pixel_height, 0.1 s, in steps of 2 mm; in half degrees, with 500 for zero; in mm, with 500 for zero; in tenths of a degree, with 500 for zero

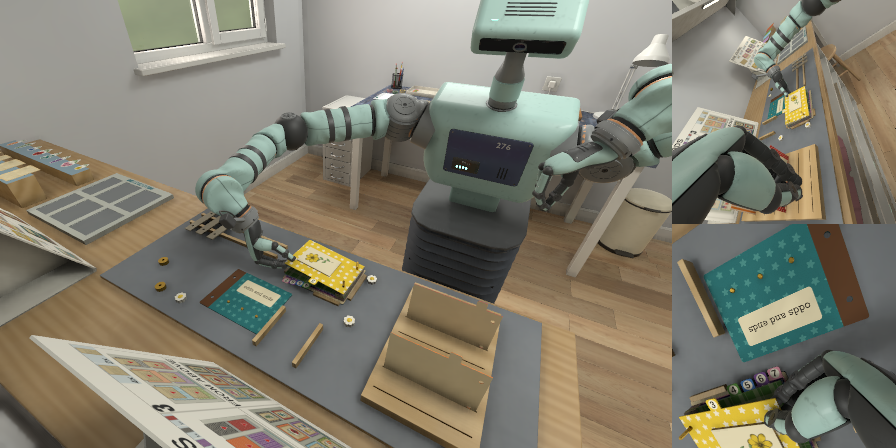R -93 475 522, 94 29 -18, -29 96 0, 0, tips 13 32 104, 18 44 105, 3 43 105. L 366 293 478, 0 100 0, 100 0 6, 0, tips 12 -34 104, 18 -42 105, 4 -41 105. Base. Camera 1345, 1 58 81, 100 -2 0

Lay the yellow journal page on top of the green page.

R286258436500500500503t500497500i500504500m500505500 L544201526t501496499i500503499m500501500 B500500500
